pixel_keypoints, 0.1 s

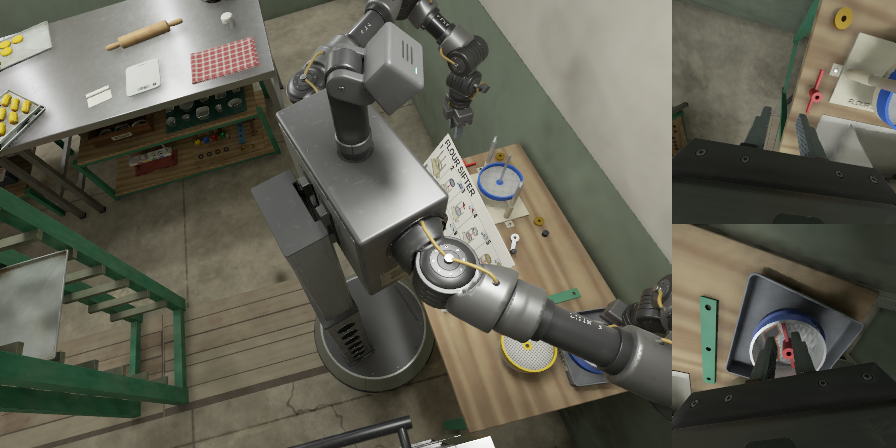R 696 273 976, 15 46 87, 68 60 -43, 22. L 391 -309 1271, 15 47 87, 22 84 -49, 36. Base. Camera 1154, -15 -47 -87

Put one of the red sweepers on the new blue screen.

R795645511 L622318500 B500500500
